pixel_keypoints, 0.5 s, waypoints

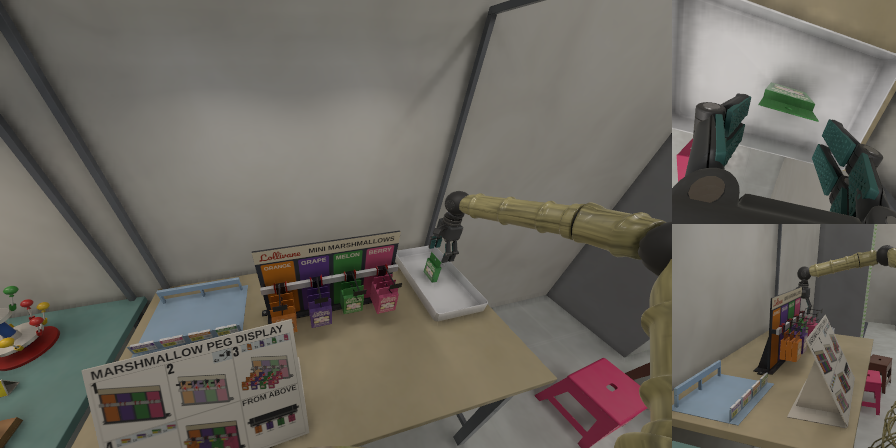R 439 117 935, 0 84 55, -22 -54 81, 79. Base. Camera 760, 0 -84 -55

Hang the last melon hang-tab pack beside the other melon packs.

R608517526608562526595539524 B500500500
